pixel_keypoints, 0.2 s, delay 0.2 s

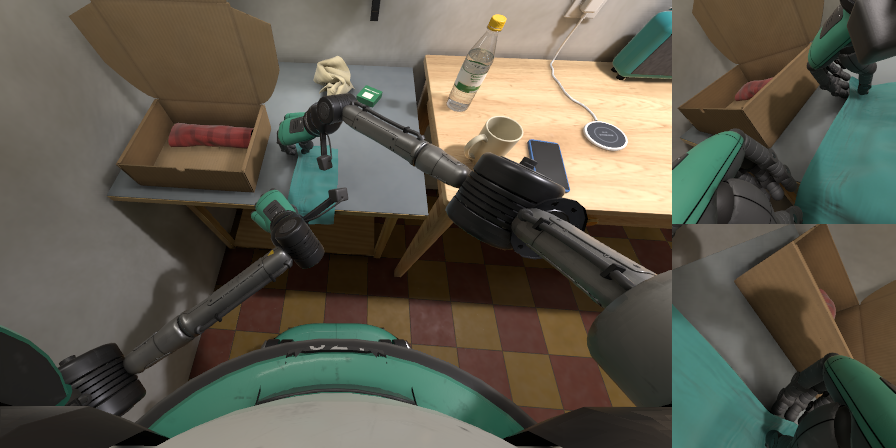R -102 -198 687, 0 9 100, -100 -7 1, 15, tips 15 33 124, 21 61 126, 4 63 125, -13 64 123, -28 67 110. L -117 -26 597, 0 15 99, 69 71 -11, 13, tips 15 -33 124, 21 -61 126, 3 -61 125, -13 -64 123, -28 -63 110. Base. Head 0 55. Camera 542, 0 -45 -89

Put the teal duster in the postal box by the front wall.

R452359501468390501452388501t500494500i500506499m500503500r501503500l501502499 L435461502454490501442470503t500506500i500495499m501494500r500498498l500494500
